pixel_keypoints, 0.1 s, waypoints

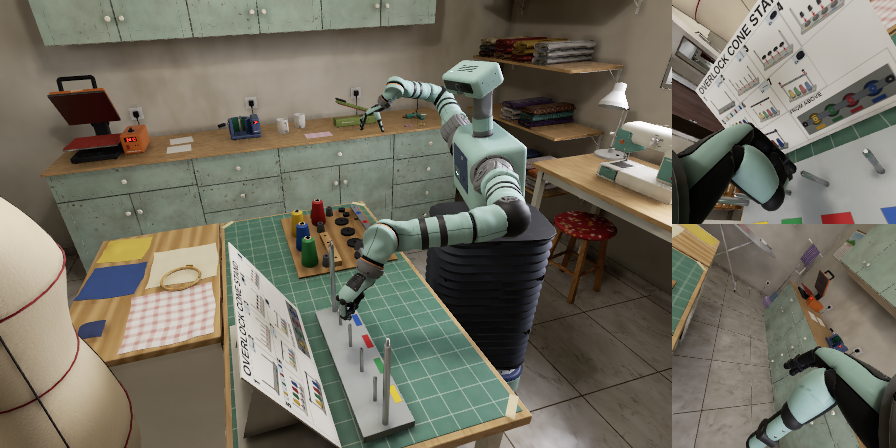R 160 -422 1720, 4 87 49, -89 -18 41, 81, tips 13 -10 103, 18 89 104, 3 90 105. L 33 217 909, 4 88 47, 74 -34 57, 0, tips 18 -37 67, 15 -40 104, 5 -36 63. Base. Camera 1607, -4 -88 -48

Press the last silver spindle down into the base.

R535316500545358500524356500 L511570511514628512508634512t500500500i500501500m500499500 B501501500
